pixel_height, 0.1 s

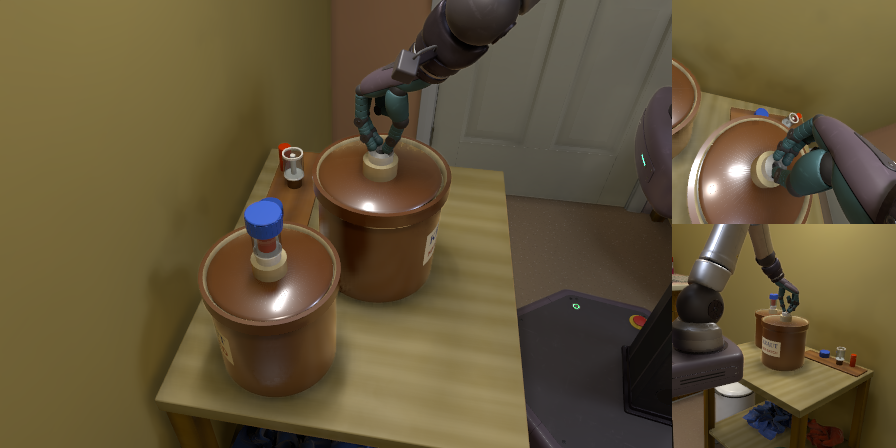R 63 422 633, 2 100 -2, -77 3 64, 6, tips 15 37 124, 23 57 125, 6 59 125, -10 40 66, -22 39 59. Base. Camera 670, 0 68 74, 100 0 0

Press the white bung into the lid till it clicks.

R381140251500500499516t500491502i502508502m500504503r500500500l500500500 B500500500
